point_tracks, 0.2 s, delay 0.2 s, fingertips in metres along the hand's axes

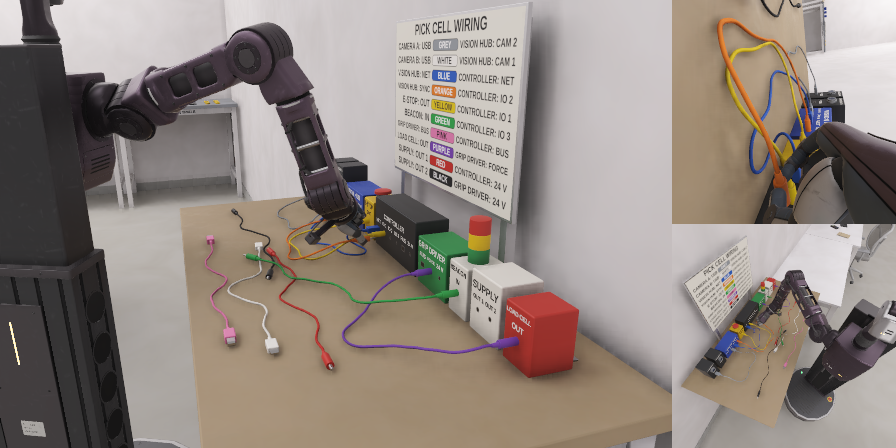R 53 34 1142, 61 63 48, -33 -35 88, 3, tips 15 26 91, 16 46 92, 6 38 53, -9 36 47, -18 35 43. Base. Camera 417, -2 -95 -30
0: (324.9, 201.6, 1.085)
1: (362.8, 241.4, 1.132)
2: (358.6, 237.2, 1.152)
3 thumb: (0.015, 0.026, 0.091)
4 index: (0.016, 0.046, 0.092)
5 middle: (0.006, 0.038, 0.053)
6 ring: (-0.009, 0.036, 0.047)
7 little: (-0.018, 0.035, 0.043)
base: (0.000, 0.000, 0.000)

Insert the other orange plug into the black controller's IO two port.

0: (327.3, 202.3, 1.084)
1: (364.4, 241.9, 1.133)
2: (360.8, 238.3, 1.151)
3 thumb: (0.015, 0.031, 0.088)
4 index: (0.016, 0.041, 0.088)
6 ring: (-0.009, 0.036, 0.046)
